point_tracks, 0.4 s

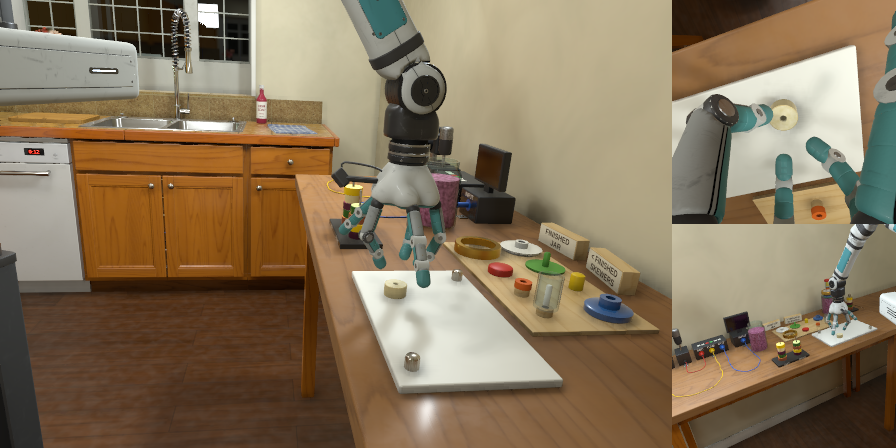R 97 52 747, -5 95 30, 89 -9 44, 45, tips 0 -30 146, 112 -36 129, 18 25 146, -18 25 147, -112 -36 129. Camera 341, 5 -95 -30
0: (404.8, 180.6, 0.712)
1: (379.4, 258.9, 0.733)
2: (414.5, 253.9, 0.762)
3: (0.000, -0.030, 0.146)
4: (0.112, -0.036, 0.129)
5: (0.018, 0.025, 0.146)
6: (-0.018, 0.025, 0.147)
7: (-0.112, -0.036, 0.129)

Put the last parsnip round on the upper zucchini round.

0: (402.4, 205.4, 0.723)
1: (379.4, 281.5, 0.746)
2: (410.4, 276.4, 0.771)
3: (0.000, -0.026, 0.146)
4: (0.112, -0.036, 0.130)
5: (0.015, 0.022, 0.146)
6: (-0.015, 0.021, 0.147)
7: (-0.112, -0.037, 0.130)
